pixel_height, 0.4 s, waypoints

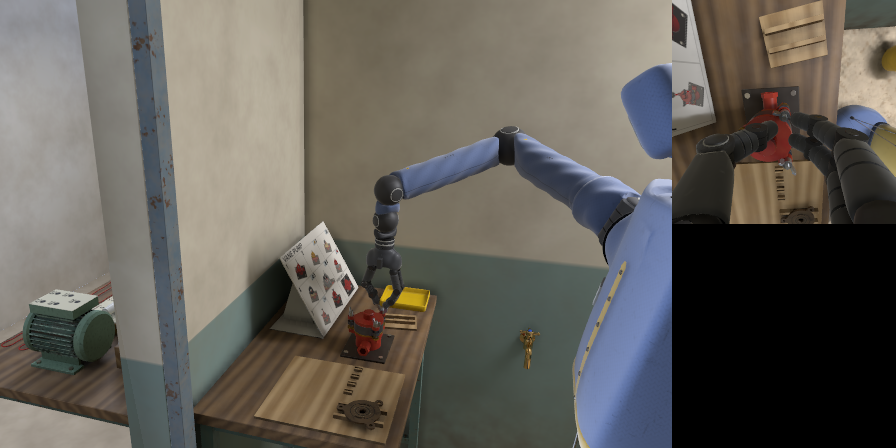R 155 729 1522, 0 100 1, 92 0 -39, 14, tips 0 -19 177, 15 18 178, -15 17 178. Base. Camera 882, 0 30 95, 100 -1 0

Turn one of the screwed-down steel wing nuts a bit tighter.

R381305131500508500499t500501501i500500500m500501500 B500500500
